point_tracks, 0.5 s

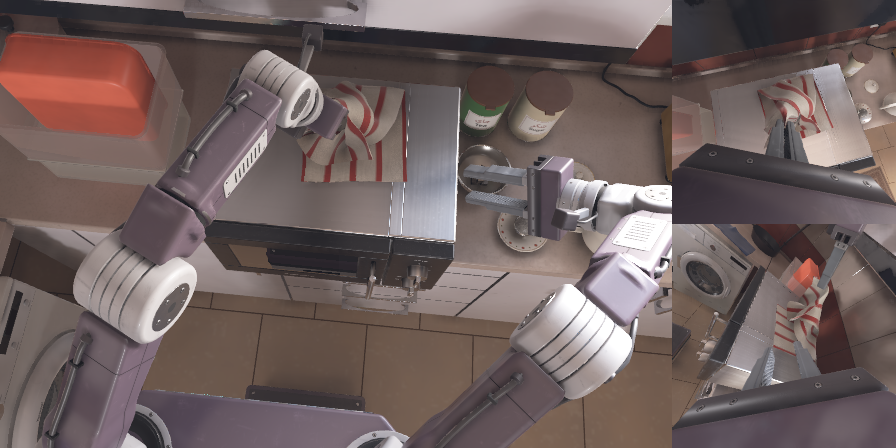R 218 -62 869, -74 -20 64, -18 -85 -49, 35. L -24 -174 863, 16 -10 98, 85 52 -9, 5. Camera 2122, 0 -32 -95
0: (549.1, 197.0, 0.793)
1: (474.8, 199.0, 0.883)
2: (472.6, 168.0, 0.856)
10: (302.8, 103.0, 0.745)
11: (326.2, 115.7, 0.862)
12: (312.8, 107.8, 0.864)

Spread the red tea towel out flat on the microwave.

0: (546.4, 219.4, 0.784)
1: (466.9, 223.2, 0.863)
2: (469.6, 188.8, 0.849)
10: (282.6, 106.7, 0.660)
11: (313.4, 115.9, 0.775)
12: (303.4, 106.0, 0.776)
